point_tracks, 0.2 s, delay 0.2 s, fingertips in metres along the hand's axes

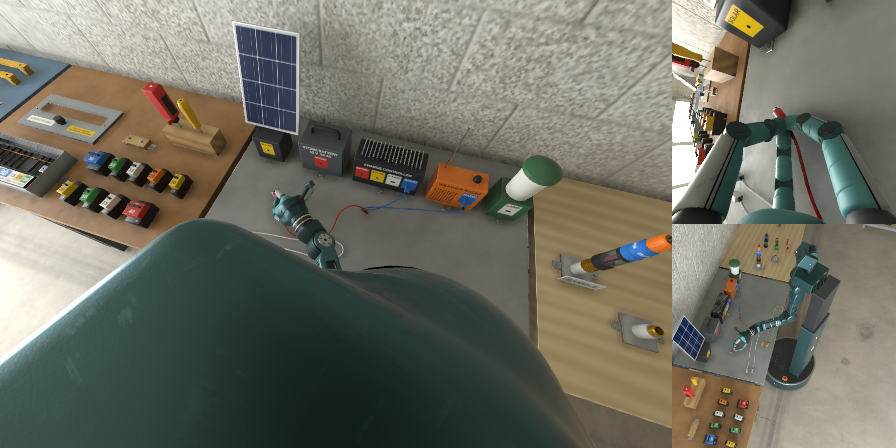R -184 -79 807, -52 -37 77, 33 75 58, 0, tips 0 -5 150, 8 5 152, -9 5 151. Base. Head 41 64. Camera 720, 0 -44 -90
0: (292.5, 211.0, 0.715)
1: (276.8, 196.1, 0.801)
2: (279.6, 201.1, 0.813)
3 thumb: (0.000, -0.005, 0.150)
4 index: (0.008, 0.005, 0.152)
5 middle: (-0.009, 0.005, 0.151)
base: (0.000, 0.000, 0.000)
head: (0.723, 1.120)

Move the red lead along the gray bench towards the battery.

0: (292.9, 212.0, 0.719)
1: (275.9, 194.7, 0.800)
2: (281.3, 204.3, 0.822)
3 thumb: (0.000, -0.020, 0.153)
4 index: (0.017, 0.010, 0.153)
5 middle: (-0.017, 0.010, 0.152)
